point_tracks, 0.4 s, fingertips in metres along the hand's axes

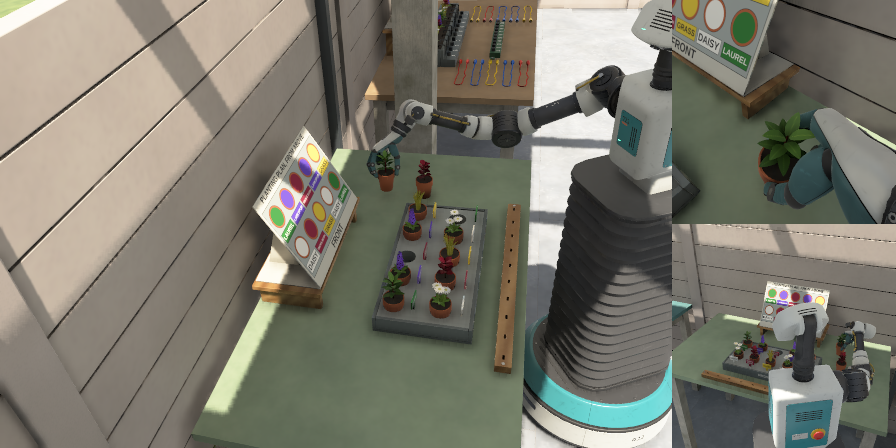R 168 -173 2014, 10 98 19, -99 10 3, 52, tips 15 13 125, 24 79 125, 7 80 125, -10 40 59, -21 40 54. Base. Camera 1161, -9 -79 -61
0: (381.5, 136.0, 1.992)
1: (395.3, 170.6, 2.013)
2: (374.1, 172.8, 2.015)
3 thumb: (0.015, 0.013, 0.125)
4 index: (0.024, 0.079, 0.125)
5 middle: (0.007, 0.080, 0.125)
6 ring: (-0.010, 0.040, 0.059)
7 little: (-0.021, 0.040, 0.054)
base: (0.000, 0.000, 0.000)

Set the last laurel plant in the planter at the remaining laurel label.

0: (400.4, 133.8, 1.909)
1: (414.4, 169.1, 1.934)
2: (397.4, 172.3, 1.928)
3 thumb: (0.015, 0.023, 0.124)
4 index: (0.024, 0.073, 0.125)
5 middle: (0.007, 0.074, 0.125)
6 ring: (-0.010, 0.042, 0.056)
7 little: (-0.022, 0.041, 0.051)
